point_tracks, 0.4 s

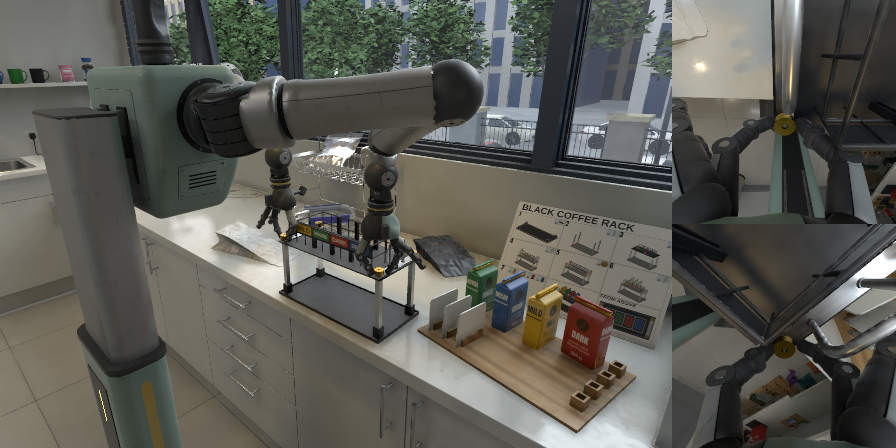R 105 110 1033, 2 94 35, 99 -7 14, 25, tips 0 -20 145, 23 101 130, 0 23 147, -23 101 130. L -155 30 1265, 3 94 34, 69 23 -69, 23, tips 0 22 145, 23 -102 130, 0 -18 146, -23 -99 132. Base. Camera 661, -2 -94 -34
0: (379.0, 221.8, 0.992)
1: (368.9, 268.7, 1.030)
2: (387.0, 267.2, 1.037)
3: (0.000, -0.020, 0.145)
4: (0.023, 0.101, 0.130)
5: (0.000, 0.023, 0.147)
6: (-0.023, 0.101, 0.130)
10: (280.3, 194.4, 1.225)
11: (287.6, 234.9, 1.250)
12: (279.0, 231.4, 1.280)
13: (0.000, 0.022, 0.145)
14: (0.023, -0.102, 0.130)
15: (0.000, -0.018, 0.146)
16: (-0.023, -0.099, 0.132)
base: (0.000, 0.000, 0.000)

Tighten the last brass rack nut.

0: (379.0, 221.8, 0.992)
1: (372.9, 268.4, 1.032)
2: (383.0, 267.5, 1.035)
3: (0.000, 0.001, 0.136)
4: (0.023, 0.095, 0.136)
5: (0.000, -0.012, 0.130)
6: (-0.023, 0.095, 0.136)
10: (280.3, 194.4, 1.225)
11: (285.5, 234.1, 1.257)
12: (280.8, 232.2, 1.273)
13: (0.000, -0.001, 0.135)
14: (0.023, -0.096, 0.135)
15: (0.000, 0.015, 0.128)
16: (-0.023, -0.094, 0.136)
